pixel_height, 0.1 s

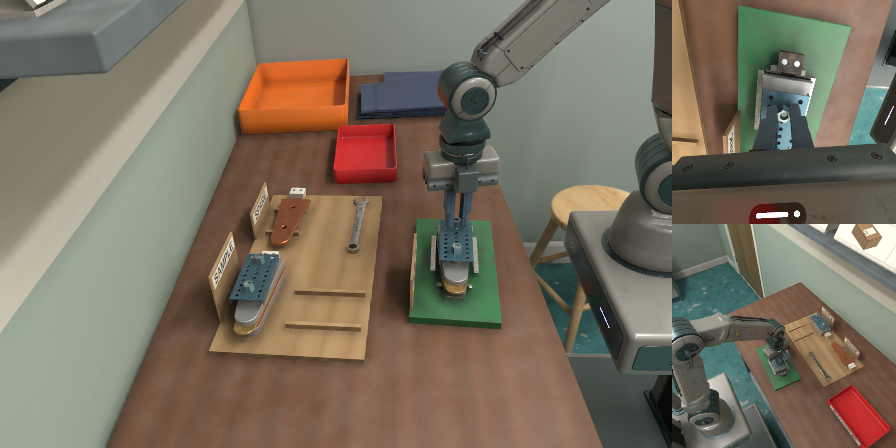R 166 531 751, 0 100 0, 100 1 8, 13. Base. Camera 617, -4 58 82, 100 7 0

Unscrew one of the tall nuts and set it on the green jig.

R456217086500443500494
